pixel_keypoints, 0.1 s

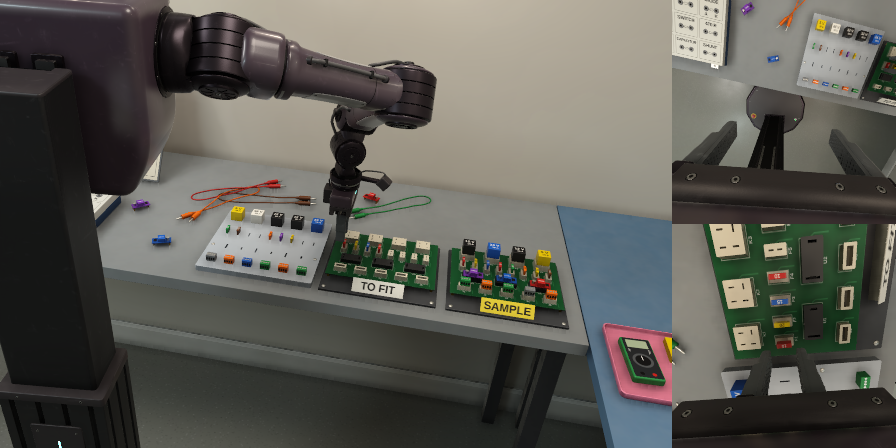R 13 17 1454, -6 85 53, -18 51 -84, 29. L -333 -266 1177, -6 85 52, 100 8 -1, 110. Base. Camera 824, 6 -85 -52

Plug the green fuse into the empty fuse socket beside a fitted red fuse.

R485436506485497506480513506 L314185500 B500500500
